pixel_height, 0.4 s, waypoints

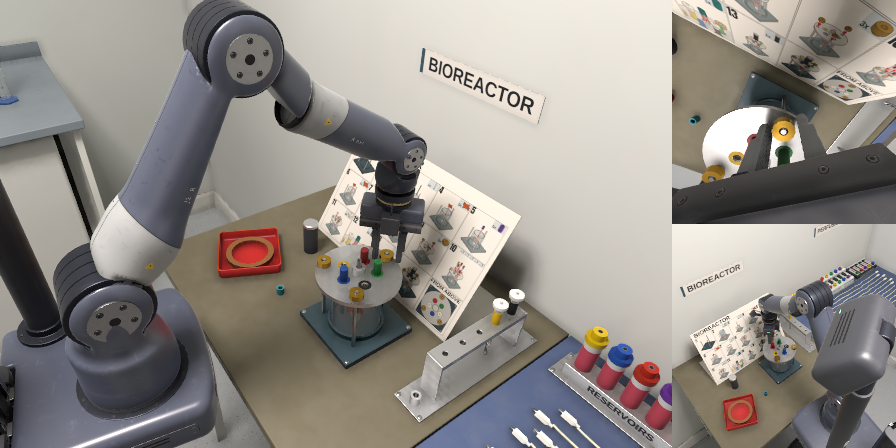R 111 616 724, -1 100 -1, 98 1 -19, 34. Base. Camera 772, 1 60 80, 100 -2 0

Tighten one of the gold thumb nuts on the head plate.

R386252156501500500468
